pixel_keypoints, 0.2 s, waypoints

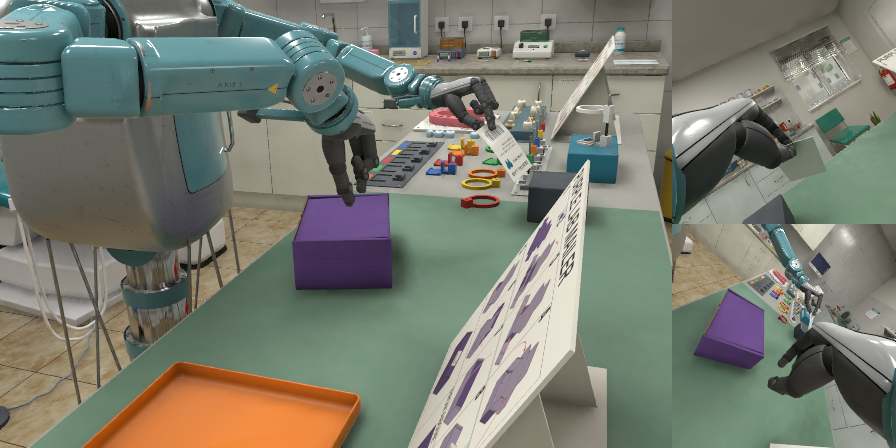R 26 -47 880, 12 87 48, 47 -48 75, 10, tips 15 29 125, 15 65 126, 6 44 74. L 279 -178 1185, 47 82 -33, -56 57 61, 0, tips 16 -40 123, 18 -51 125, 6 -45 63. Base. Camera 1300, -5 -94 -34

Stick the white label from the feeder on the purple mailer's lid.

R508320500512455498524439502t500500500i500500500m500500500 L594286447622369440630358438t503491497i500509497m500500500 B500500500
